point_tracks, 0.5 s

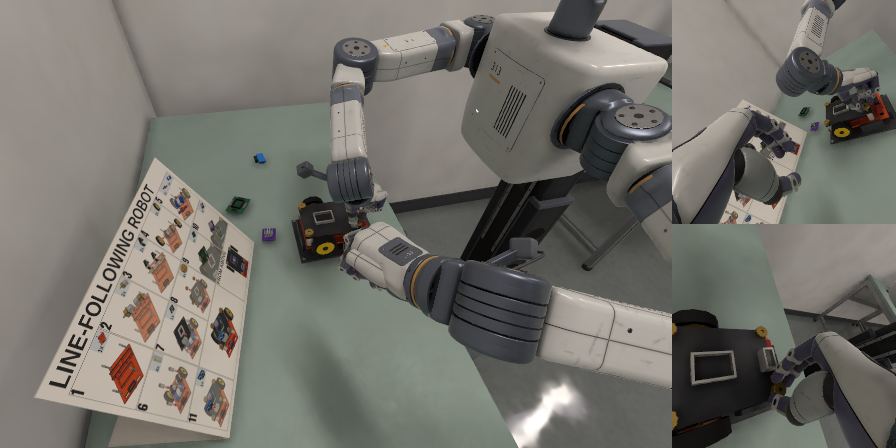R 50 -14 779, -3 69 73, 43 -65 63, 11, tips 15 31 124, 24 56 125, 6 60 125, -10 43 56, -22 42 51. L 46 66 487, -24 43 87, 55 80 -24, 26, tips 15 -26 125, 24 -67 125, 7 -67 126, -10 -40 66, -21 -39 60. Base. Camera 657, 4 -68 -73
0: (360.8, 176.9, 0.692)
1: (353.6, 221.5, 0.769)
2: (358.7, 213.0, 0.789)
3: (0.015, 0.031, 0.124)
4: (0.024, 0.056, 0.125)
5: (0.006, 0.060, 0.125)
6: (-0.010, 0.043, 0.056)
7: (-0.022, 0.042, 0.051)
10: (400.5, 235.8, 0.383)
11: (375.5, 281.5, 0.482)
12: (357.6, 255.5, 0.493)
13: (0.015, -0.026, 0.125)
14: (0.024, -0.067, 0.125)
15: (0.007, -0.067, 0.126)
16: (-0.010, -0.040, 0.066)
17: (-0.021, -0.039, 0.060)
base: (0.000, 0.000, 0.000)

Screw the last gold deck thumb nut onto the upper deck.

0: (360.6, 178.3, 0.695)
1: (354.4, 221.1, 0.776)
2: (357.7, 215.7, 0.788)
3: (0.015, 0.040, 0.122)
4: (0.023, 0.053, 0.124)
5: (0.006, 0.055, 0.123)
6: (-0.010, 0.042, 0.056)
7: (-0.021, 0.041, 0.052)
10: (400.4, 235.9, 0.383)
11: (375.4, 281.5, 0.482)
12: (357.6, 255.6, 0.493)
15: (0.007, -0.067, 0.125)
16: (-0.010, -0.040, 0.065)
